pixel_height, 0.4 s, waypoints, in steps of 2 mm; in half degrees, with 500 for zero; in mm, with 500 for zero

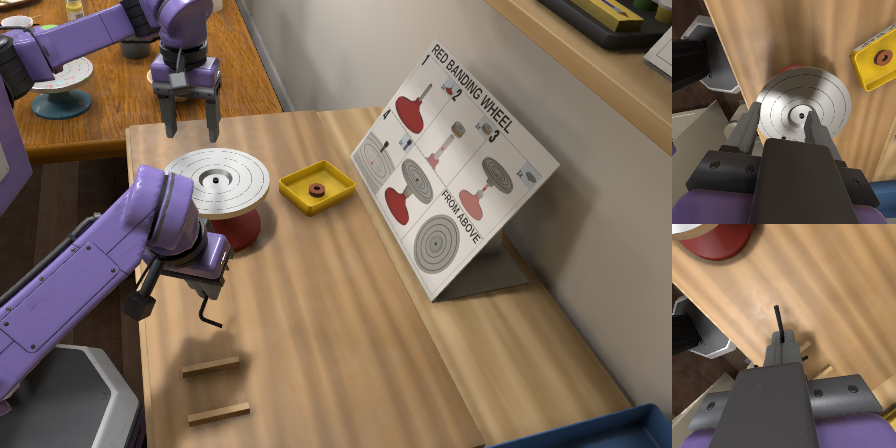R -122 605 532, 16 94 31, 97 -8 -24, 4. L -191 542 815, 1 100 -1, 100 -1 -8, 60. Camera 1551, 6 67 74, 100 -8 0

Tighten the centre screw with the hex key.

R214236494521528529496 L169100518500467501501
